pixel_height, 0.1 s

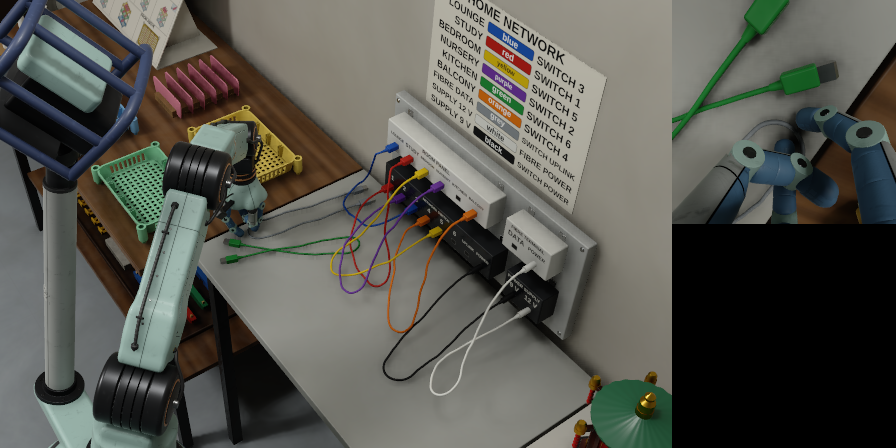R -185 1448 1460, 4 100 -7, -48 8 87, 29, tips 0 28 102, 17 10 148, -16 10 148. Base. Camera 1465, 0 70 72, 100 -1 0

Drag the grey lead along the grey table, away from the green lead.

R248231012500500500512i508505502m492504503 B500500500
